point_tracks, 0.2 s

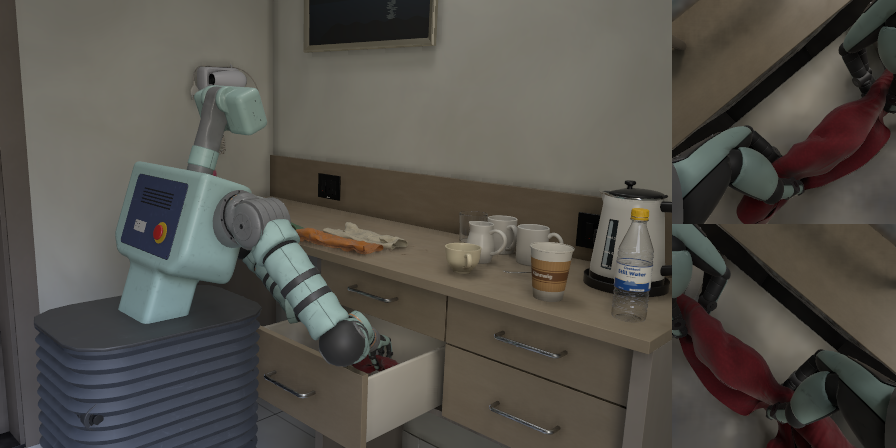R 117 369 1698, 8 87 48, 70 -39 60, 2, tips 11 27 105, 14 41 105, 2 42 106. L 26 348 1794, 29 92 26, -71 39 -59, 3, tips 13 -26 105, 17 -41 105, 3 -41 106. Base. Camera 1259, 2 -98 -20
0: (377.0, 325.8, 1.641)
1: (376.3, 364.0, 1.692)
2: (381.7, 359.8, 1.705)
3: (0.011, 0.027, 0.105)
4: (0.014, 0.041, 0.105)
5: (0.002, 0.042, 0.106)
10: (332.0, 309.1, 1.763)
11: (341.5, 349.1, 1.787)
12: (347.2, 345.0, 1.800)
13: (0.013, -0.026, 0.105)
14: (0.017, -0.041, 0.105)
15: (0.003, -0.041, 0.106)
base: (0.000, 0.000, 0.000)

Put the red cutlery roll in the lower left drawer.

0: (378.2, 327.4, 1.645)
1: (378.0, 365.0, 1.697)
2: (383.0, 361.0, 1.709)
3: (0.014, 0.047, 0.099)
4: (0.017, 0.030, 0.100)
5: (0.004, 0.035, 0.102)
10: (333.2, 310.6, 1.766)
11: (343.5, 349.9, 1.793)
12: (348.4, 346.3, 1.804)
13: (0.015, -0.046, 0.098)
14: (0.016, -0.029, 0.100)
15: (0.004, -0.036, 0.103)
